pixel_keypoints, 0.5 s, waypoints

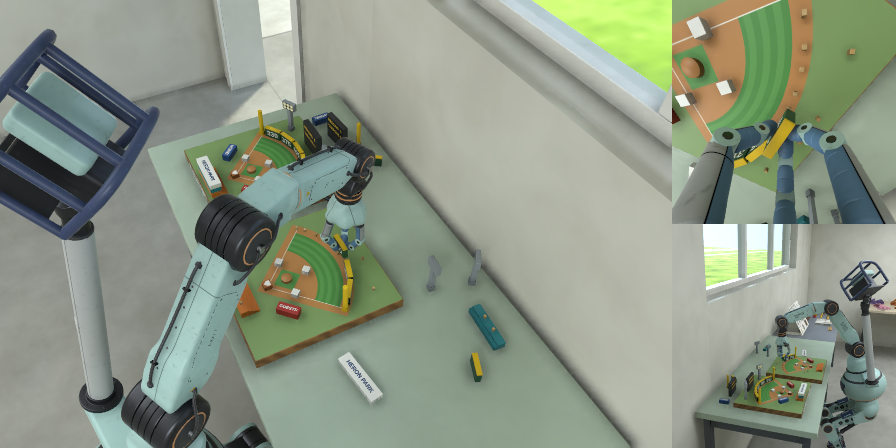R 16 46 1413, -7 71 70, 90 -26 35, 8, tips 0 -17 147, 7 6 145, -7 6 144. Base. Camera 1154, -1 -68 -74

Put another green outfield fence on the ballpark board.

R510480510503536510509533508t500510496i495494496m504494497 B500500500
